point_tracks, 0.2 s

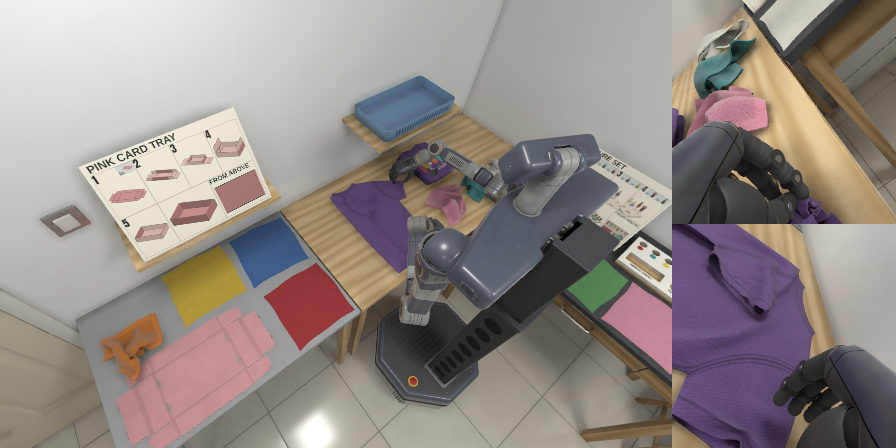R 302 -205 1604, -10 48 87, -99 5 -14, 40, tips 14 20 124, 21 74 126, 4 74 126, -13 75 121, -28 77 109. L 400 64 1424, 0 51 86, -82 49 -29, 0, tips 16 -49 121, 28 -51 125, 4 -56 125, -13 -48 121, -27 -50 110. Base. Camera 1225, 2 -58 -81
0: (405.9, 163.6, 1.500)
1: (404.9, 179.5, 1.608)
2: (392.7, 179.9, 1.600)
3: (0.014, 0.020, 0.124)
4: (0.021, 0.074, 0.126)
5: (0.004, 0.074, 0.126)
6: (-0.013, 0.075, 0.121)
7: (-0.028, 0.077, 0.109)
10: (437.3, 223.7, 1.321)
11: (428.3, 239.4, 1.421)
12: (431.8, 237.0, 1.427)
13: (0.016, -0.049, 0.121)
14: (0.028, -0.051, 0.125)
15: (0.004, -0.056, 0.125)
16: (-0.013, -0.048, 0.121)
17: (-0.027, -0.050, 0.110)
base: (0.000, 0.000, 0.000)

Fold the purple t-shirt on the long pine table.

0: (406.5, 163.0, 1.507)
1: (406.1, 179.7, 1.614)
2: (392.8, 180.0, 1.604)
3: (0.015, 0.016, 0.124)
4: (0.021, 0.077, 0.125)
5: (0.004, 0.077, 0.125)
6: (-0.013, 0.078, 0.121)
7: (-0.028, 0.080, 0.109)
10: (437.3, 223.8, 1.321)
11: (428.3, 239.4, 1.421)
12: (431.8, 237.1, 1.427)
13: (0.019, -0.070, 0.108)
14: (0.019, -0.036, 0.117)
15: (0.005, -0.045, 0.121)
16: (-0.013, -0.049, 0.121)
17: (-0.027, -0.051, 0.110)
